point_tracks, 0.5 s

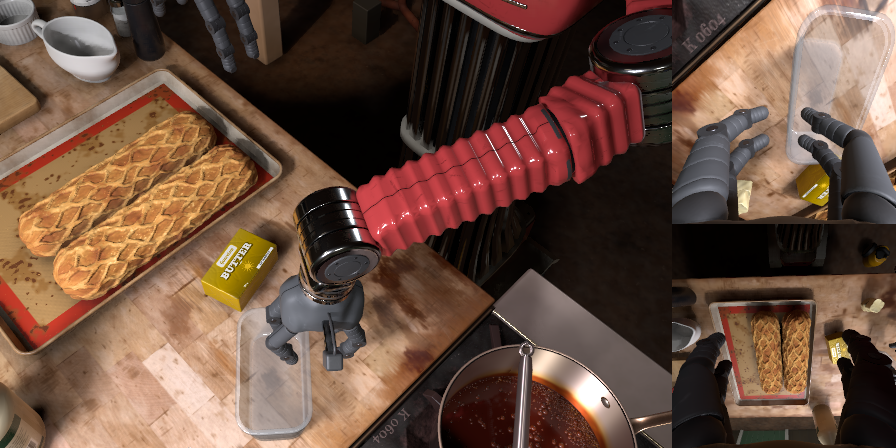R -170 -254 841, -1 56 83, 70 59 -40, 126, tips 18 -74 147, 18 74 147, -18 74 147, -18 -74 147. L -30 147 814, -13 57 81, -98 2 -17, 35, tips 18 26 147, 18 -25 147, -18 -25 147, -18 25 147. Camera 810, 1 -57 -82
0: (186.0, -59.8, 0.742)
1: (169.3, 0.2, 0.870)
2: (239.3, 53.7, 0.812)
3: (0.018, -0.074, 0.147)
4: (0.018, 0.074, 0.147)
5: (-0.018, 0.074, 0.147)
6: (-0.018, -0.074, 0.147)
10: (321.9, 294.0, 0.717)
11: (289.0, 341.7, 0.810)
12: (332.9, 339.4, 0.819)
13: (0.018, 0.026, 0.147)
14: (0.018, -0.025, 0.147)
15: (-0.018, -0.025, 0.147)
16: (-0.018, 0.025, 0.147)

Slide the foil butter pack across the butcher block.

0: (186.2, -60.1, 0.742)
1: (169.4, 0.0, 0.870)
2: (239.4, 53.5, 0.812)
10: (289.6, 247.1, 0.708)
11: (249.2, 313.9, 0.790)
12: (321.7, 288.5, 0.820)
13: (0.018, 0.047, 0.147)
14: (0.018, -0.048, 0.147)
15: (-0.018, -0.048, 0.147)
16: (-0.018, 0.048, 0.147)
